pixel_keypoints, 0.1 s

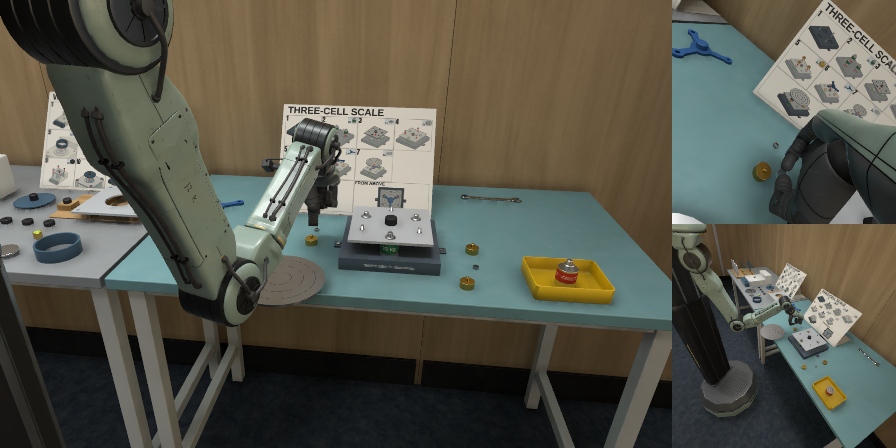R -47 -5 1123, 0 90 43, 9 -43 90, 0, tips 23 42 128, 24 68 131, 8 54 77, -13 51 69. Base. Camera 1405, 0 -90 -44

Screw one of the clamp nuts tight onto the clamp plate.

R487416498488490501487487495t501504498i501496498m500500500r500499501 B500500500
